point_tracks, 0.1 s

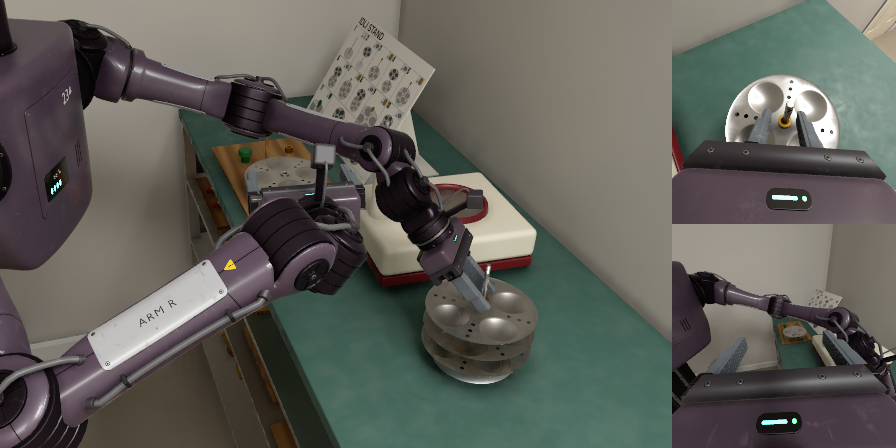R -49 -60 993, -19 -44 88, 98 -9 16, 110. L 230 112 1203, 62 75 21, -32 49 -81, 36. Base. Camera 837, 4 -85 -52
0: (312.1, 217.4, 0.887)
1: (246.7, 180.5, 0.982)
2: (346.7, 172.9, 1.003)
10: (436.3, 237.2, 1.178)
11: (479.1, 305.0, 1.181)
12: (484.8, 284.9, 1.226)
base: (0.000, 0.000, 0.000)

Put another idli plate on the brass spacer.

0: (312.2, 217.5, 0.887)
1: (246.9, 180.6, 0.982)
2: (346.9, 173.0, 1.003)
10: (433.4, 234.0, 1.177)
11: (476.2, 301.9, 1.180)
12: (482.1, 281.9, 1.225)
